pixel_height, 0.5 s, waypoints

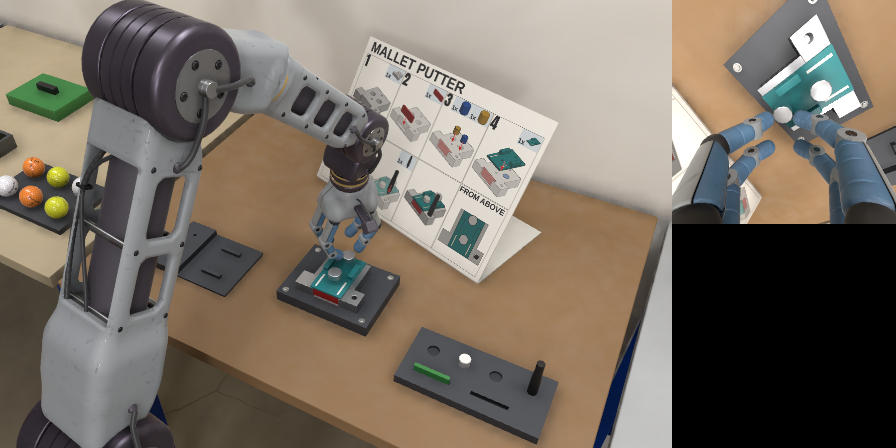R 5 766 810, -5 99 13, -90 1 -43, 20, tips 18 -18 147, 18 18 146, -18 18 146, -18 -19 146. Base. Camera 842, -1 67 74, 100 1 0

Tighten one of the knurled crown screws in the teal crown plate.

R344242071500513500485t500510500i500495500m500491500r500509500 B500500500
